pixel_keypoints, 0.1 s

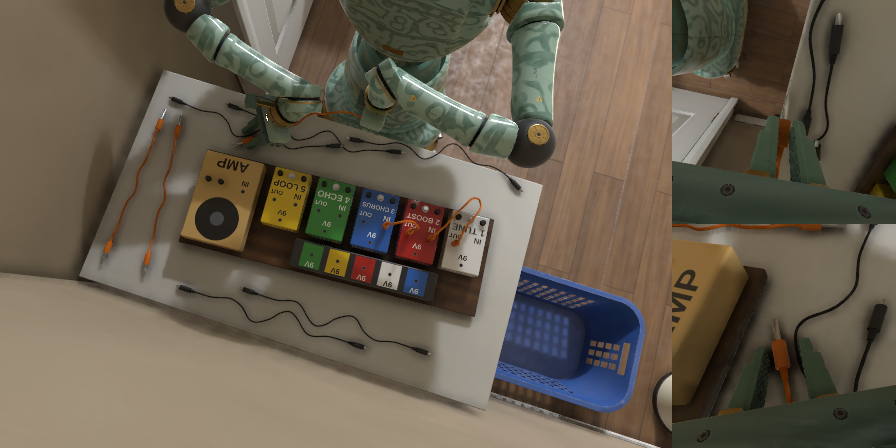R -212 -211 1182, -68 29 67, -24 -96 17, 31. L 79 -242 1139, -10 15 98, -30 94 -17, 12. Base. Camera 1944, 0 -17 -98

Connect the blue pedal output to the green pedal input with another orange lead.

R442338498415384498411356498 L542315500531351501533339499 B500500500
